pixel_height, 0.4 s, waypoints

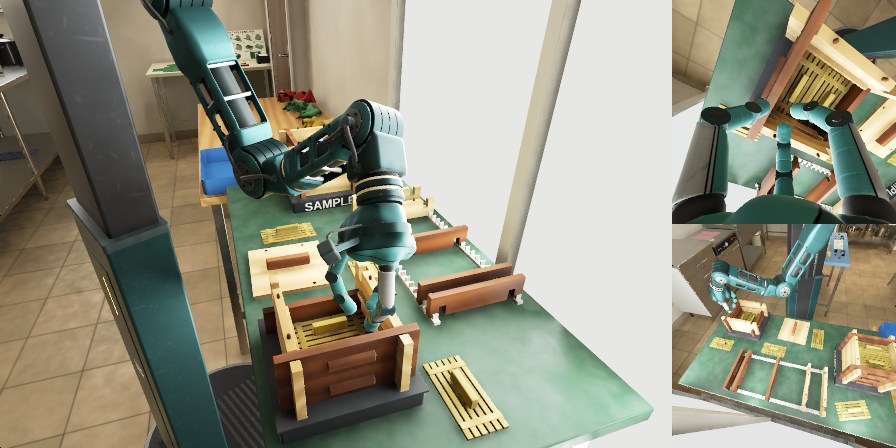R 31 383 426, -14 99 -7, -29 3 96, 26, tips 0 -28 152, 15 9 152, -16 9 152. Base. Camera 562, -1 50 86, 100 2 0

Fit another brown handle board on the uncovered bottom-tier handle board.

R426276157507498483499t500500500i500500499m500500500 B500500500
